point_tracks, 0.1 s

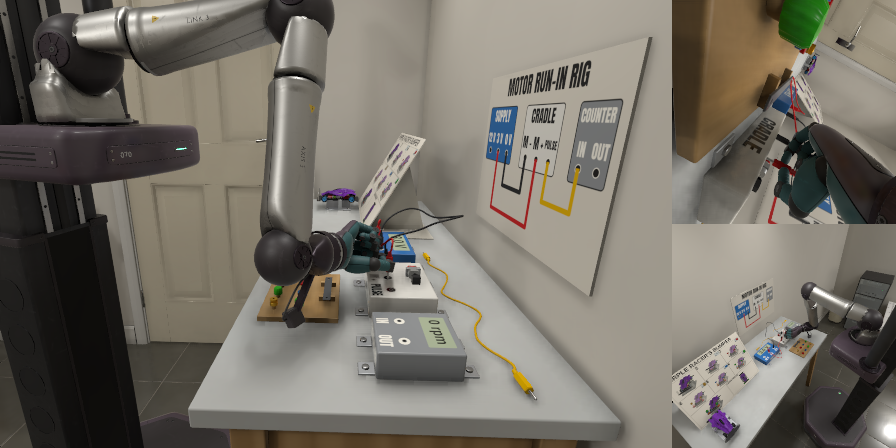R 100 67 646, 95 18 25, -20 -26 94, 0, tips 16 35 106, 19 54 109, 6 45 63, -10 43 56, -22 42 51. Base. Camera 315, 1 -96 -28
0: (326.8, 249.4, 0.616)
1: (393.5, 262.7, 0.637)
2: (389.6, 258.7, 0.656)
3: (0.016, 0.035, 0.106)
4: (0.019, 0.054, 0.109)
5: (0.006, 0.045, 0.063)
6: (-0.010, 0.043, 0.056)
7: (-0.022, 0.042, 0.051)
base: (0.000, 0.000, 0.000)

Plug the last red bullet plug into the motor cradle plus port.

0: (326.5, 247.2, 0.614)
1: (393.5, 260.4, 0.635)
2: (389.6, 256.5, 0.654)
3: (0.020, 0.052, 0.096)
4: (0.023, 0.035, 0.093)
5: (0.006, 0.044, 0.063)
7: (-0.021, 0.041, 0.051)
